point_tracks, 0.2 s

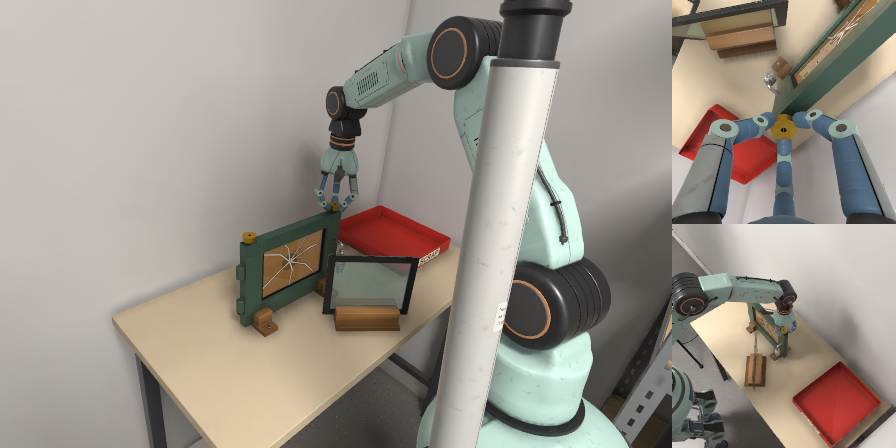R -3 -50 1042, -11 88 46, -85 -32 41, 23, tips 0 -19 146, 17 10 146, -16 10 146. Base. Camera 1450, 11 -88 -46
0: (339.3, 157.9, 0.987)
1: (341.3, 205.9, 1.033)
2: (326.8, 200.8, 1.051)
3: (0.000, -0.019, 0.146)
4: (0.017, 0.010, 0.146)
5: (-0.016, 0.010, 0.146)
base: (0.000, 0.000, 0.000)

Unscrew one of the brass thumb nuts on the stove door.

0: (339.3, 157.5, 0.986)
1: (339.6, 203.6, 1.042)
2: (328.5, 202.3, 1.041)
3: (0.000, -0.003, 0.139)
4: (0.000, -0.002, 0.135)
5: (0.002, -0.001, 0.135)
